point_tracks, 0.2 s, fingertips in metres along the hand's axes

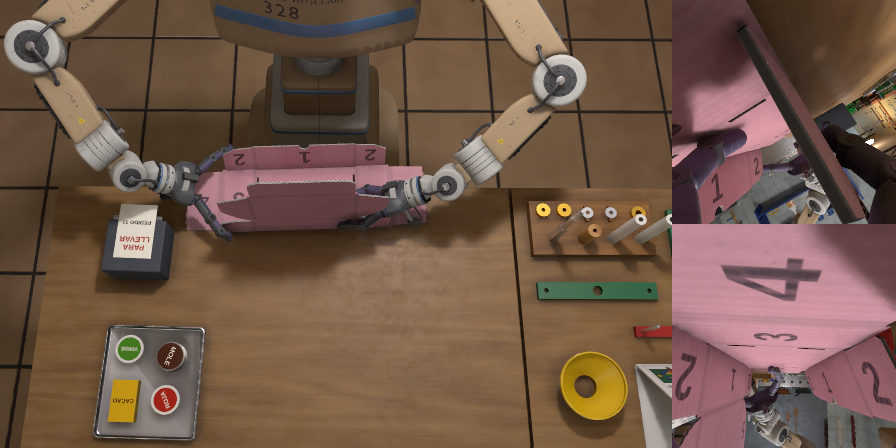R -220 -67 1361, 80 15 58, -4 -95 31, 126, tips 0 -100 127, 0 103 128. L 22 -26 1343, -87 25 43, -15 69 -70, 59, tips 0 38 146, 0 -38 147. Base. Camera 2103, 0 -31 -95
0: (181.3, 181.5, 1.291)
1: (233.1, 224.3, 1.338)
2: (233.6, 161.3, 1.383)
3 thumb: (0.000, -0.100, 0.127)
4 index: (0.000, 0.103, 0.128)
10: (396.4, 196.3, 1.292)
11: (342.7, 224.0, 1.315)
12: (347.9, 198.7, 1.371)
13 thumb: (0.000, 0.038, 0.146)
14 index: (0.000, -0.038, 0.147)
base: (0.000, 0.000, 0.000)

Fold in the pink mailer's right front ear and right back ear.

0: (183.5, 182.8, 1.287)
1: (235.2, 225.6, 1.334)
2: (235.8, 162.4, 1.380)
3 thumb: (0.000, -0.088, 0.137)
10: (396.5, 197.6, 1.305)
11: (343.3, 228.3, 1.323)
12: (349.6, 199.8, 1.391)
13 thumb: (0.000, 0.036, 0.146)
14 index: (0.000, -0.055, 0.147)
